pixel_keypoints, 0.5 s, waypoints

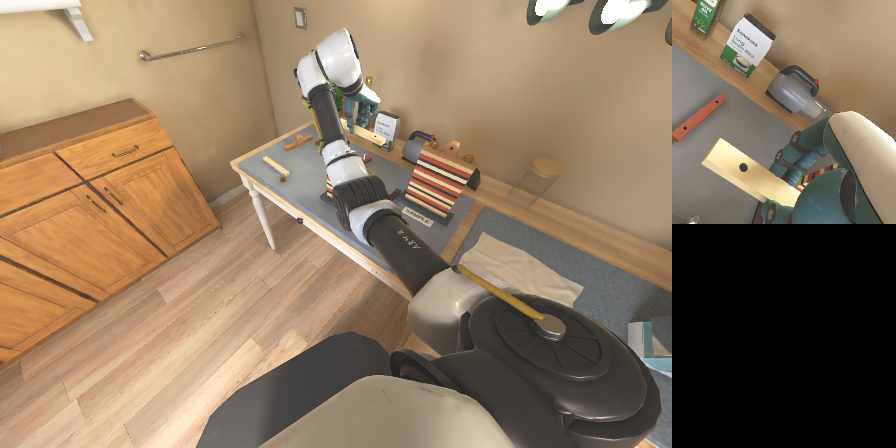R 61 -291 669, -2 63 78, 66 -57 48, 17, tips 16 30 124, 23 62 125, 6 62 125, -10 43 56, -22 41 51. Base. Head -29 49. Camera 666, 2 -63 -77

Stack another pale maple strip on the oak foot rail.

R524288507517356511522352501t503519494i499488496m500492496r500500500l500500500 B484520512
